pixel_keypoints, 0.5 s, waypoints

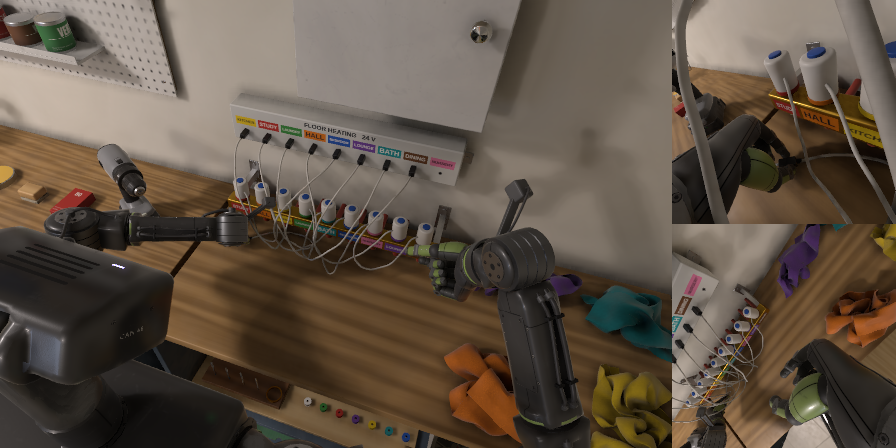R 140 54 737, -74 -9 67, 59 41 70, 16, tips 15 25 124, 15 69 125, 6 43 74, -10 40 66, -22 39 59. L -239 37 1149, 16 51 85, 62 62 -49, 1, tips 15 -36 124, 16 -60 125, 7 -43 72, -10 -40 64, -21 -39 58. Base. Camera 875, 1 -70 -72

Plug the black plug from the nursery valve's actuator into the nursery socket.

R652563499578542502586551497t500500500i500500500m500500500r500500500l500500500 L375508457394550459393544457t501487495i502512496m500500494r500500494l501499496 B500500500
